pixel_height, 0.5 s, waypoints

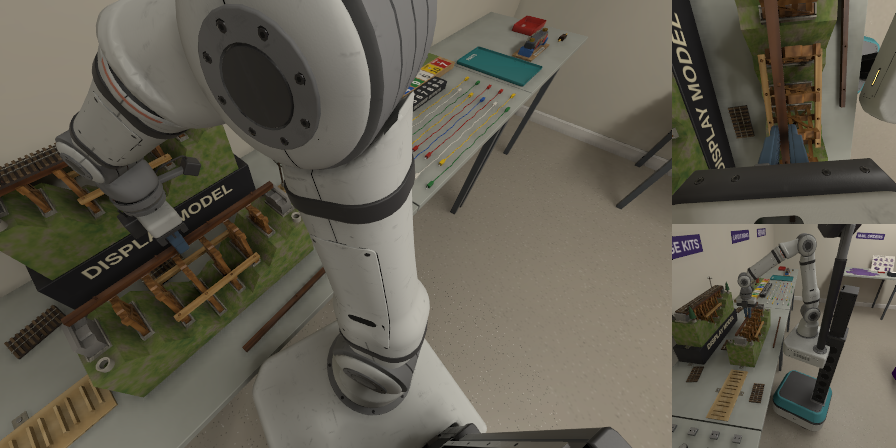R -301 463 301, 0 100 0, 73 0 -68, 11. Base. Head -29 53. Camera 676, 0 80 60, 100 0 0

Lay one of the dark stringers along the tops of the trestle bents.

R180246200500500500496 E500500
